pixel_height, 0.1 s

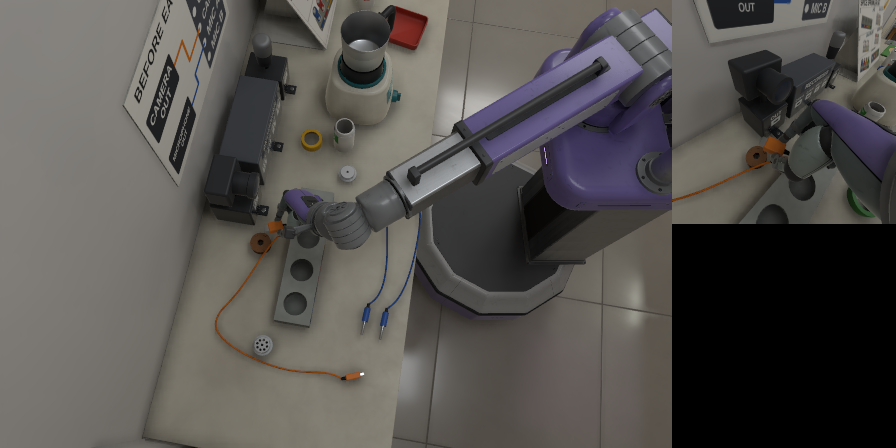R -98 1058 358, -45 87 -21, -25 11 96, 1, tips 16 32 122, 16 62 122, 7 33 70, -8 29 64, -17 31 57. Base. Camera 1169, 1 95 32, 100 -2 0

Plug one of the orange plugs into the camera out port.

R278214097504519494499t503521492i503480493m500500500r500500498l501500501 B500500500
